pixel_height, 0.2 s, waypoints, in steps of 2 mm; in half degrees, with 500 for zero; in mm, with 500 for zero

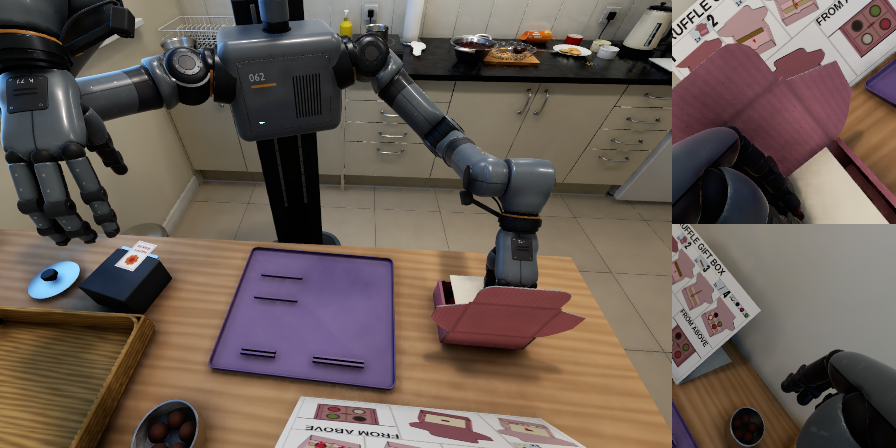R -278 242 280, 0 100 0, 27 0 -96, 96, tips 17 -13 122, 29 106 123, 6 107 125, -18 107 121. L 296 521 309, 0 100 0, 10 0 100, 2, tips 17 -39 124, 24 -57 125, 6 -57 125, -13 -41 59. Camera 1481, 0 73 69, 100 1 0

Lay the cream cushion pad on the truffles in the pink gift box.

R108193620 L488296476498501501498t501493498i500503499m500504498r500500500
